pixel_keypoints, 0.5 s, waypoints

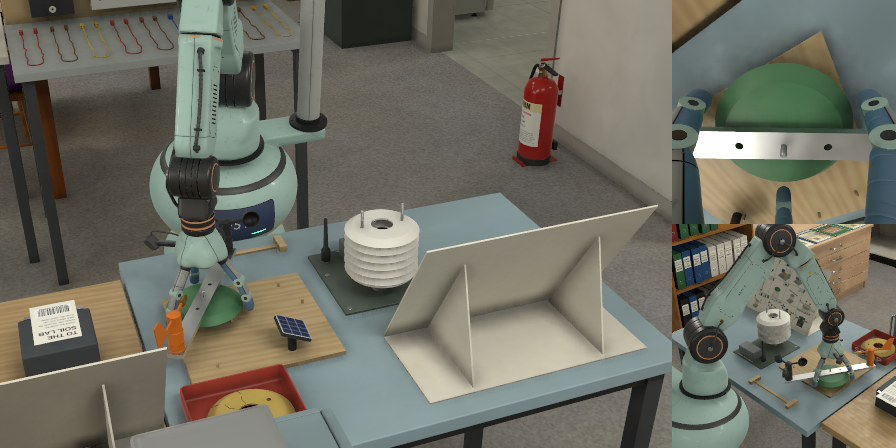R -239 139 1668, 0 87 48, 62 -38 68, 142, tips 0 -82 147, 71 41 147, -71 41 147. Base. Camera 979, 0 -87 -49

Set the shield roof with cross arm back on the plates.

R364534503339646506398592500t500512500i489494500m511494500 B500500500
